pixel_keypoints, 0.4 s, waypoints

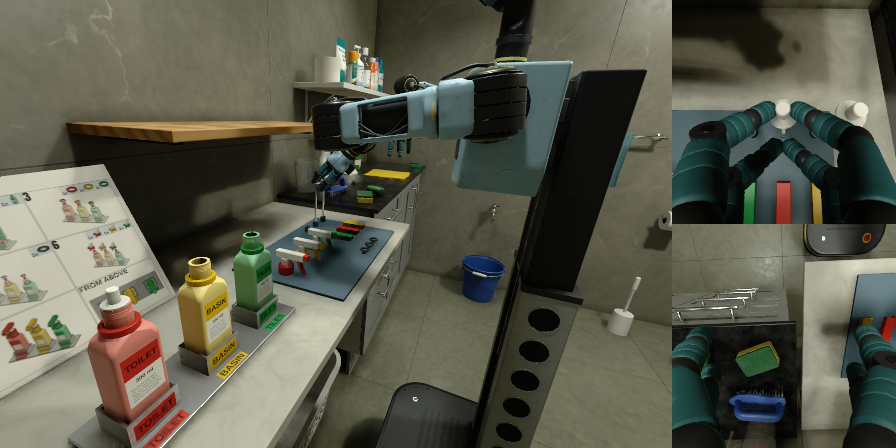R 233 -266 1128, -3 94 34, -43 29 -86, 112, tips 19 -66 131, 19 66 131, -19 66 131, -19 -66 131. L -49 -133 1003, -62 61 49, 40 -29 87, 9, tips 19 12 131, 19 -13 132, -19 -8 131, -19 6 131. Base. Camera 376, 4 -94 -34

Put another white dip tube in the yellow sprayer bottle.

R566339500566388500557393500 L507393495485432492483433500t500488494i500519490m500520489r500480489
